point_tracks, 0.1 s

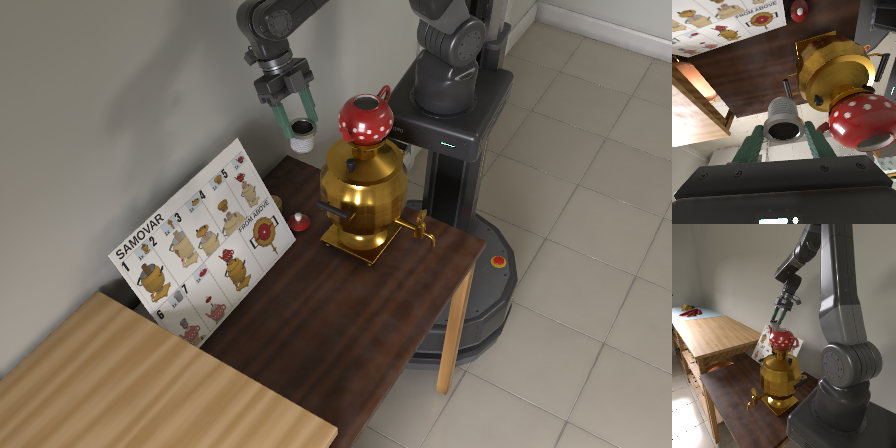R -71 -201 1571, 32 83 46, 67 -54 51, 58. Camera 1429, 0 -69 -73
0: (278.6, 68.5, 1.516)
1: (285.9, 132.6, 1.551)
2: (312.8, 114.3, 1.590)

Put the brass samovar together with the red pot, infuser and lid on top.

0: (289.2, 42.2, 1.506)
1: (298.9, 105.7, 1.545)
2: (321.1, 90.8, 1.578)
